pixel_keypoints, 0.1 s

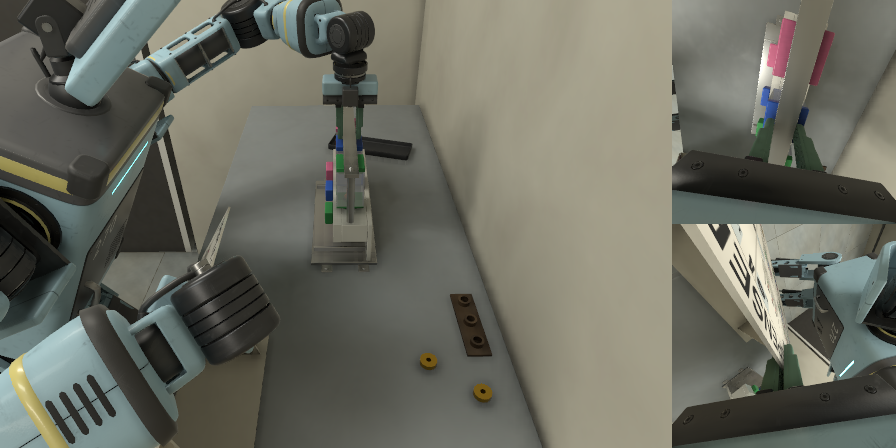R -178 119 579, -41 22 88, -87 -39 -30, 3. L 29 -199 1015, 0 80 60, 100 0 0, 27. Base. Camera 690, 0 -80 -60

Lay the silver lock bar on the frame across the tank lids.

R373633499364644498349637501 L513285503520365503503365503 B500500500
